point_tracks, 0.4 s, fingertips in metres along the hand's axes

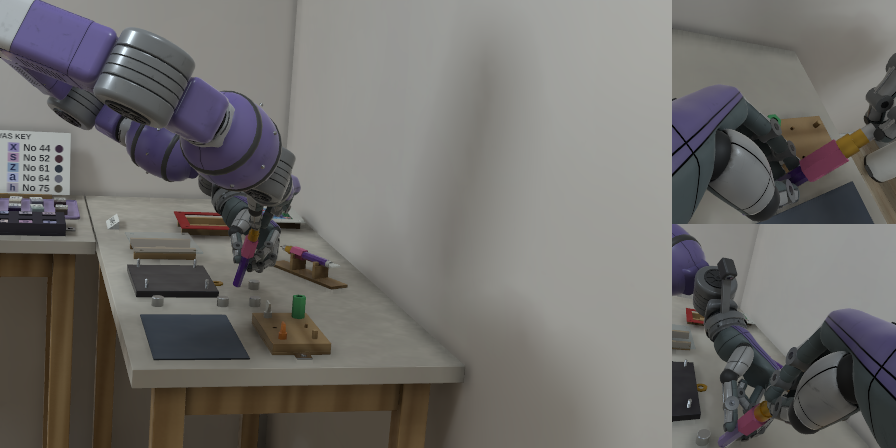R -122 -5 1748, -26 69 67, 36 -58 73, 0, tips 15 44 123, 24 51 125, 6 52 123, -10 42 59. L -146 57 1815, -20 62 -76, -93 -37 -5, 7, tips 13 -36 123, 25 -57 126, 7 -58 125, -10 -42 56. Base. Camera 528, 8 -98 -20
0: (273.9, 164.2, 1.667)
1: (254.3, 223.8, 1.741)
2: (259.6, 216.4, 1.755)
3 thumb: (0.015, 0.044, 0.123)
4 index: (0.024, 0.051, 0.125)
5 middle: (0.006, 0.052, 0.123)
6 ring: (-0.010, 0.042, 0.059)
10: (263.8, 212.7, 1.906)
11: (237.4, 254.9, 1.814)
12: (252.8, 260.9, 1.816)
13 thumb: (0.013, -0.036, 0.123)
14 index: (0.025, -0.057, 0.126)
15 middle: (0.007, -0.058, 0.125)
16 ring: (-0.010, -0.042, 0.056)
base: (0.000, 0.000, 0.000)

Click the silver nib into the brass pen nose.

0: (274.9, 156.6, 1.655)
1: (254.8, 217.5, 1.727)
2: (260.1, 210.2, 1.742)
3 thumb: (0.016, 0.046, 0.123)
4 index: (0.022, 0.048, 0.124)
5 middle: (0.006, 0.051, 0.123)
6 ring: (-0.010, 0.042, 0.060)
10: (265.8, 207.9, 1.897)
11: (241.4, 250.1, 1.805)
12: (253.0, 254.5, 1.805)
13 thumb: (0.023, -0.079, 0.095)
14 index: (0.018, -0.032, 0.112)
15 middle: (0.004, -0.033, 0.110)
